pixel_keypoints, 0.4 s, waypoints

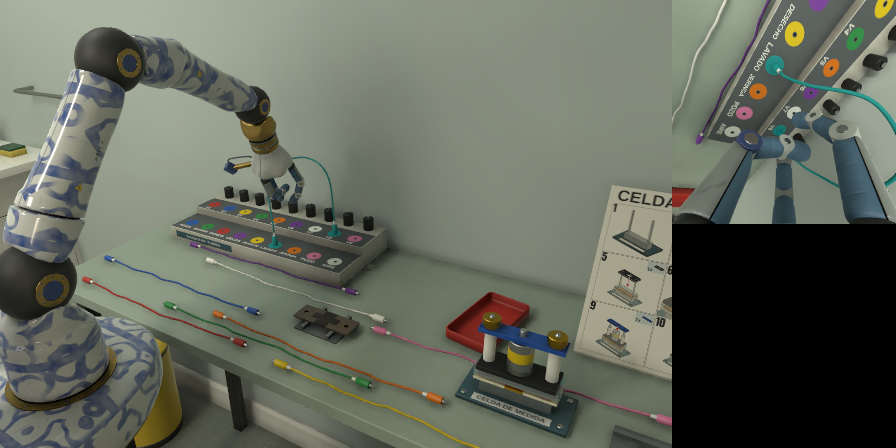R -120 -56 1260, 19 72 66, 42 -67 61, 23, tips 0 21 120, 17 9 147, -17 10 147. Base. Camera 626, -5 -91 -41

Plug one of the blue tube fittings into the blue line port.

R389392524391471504410458504t500500499i500500500m500500500 B500500500
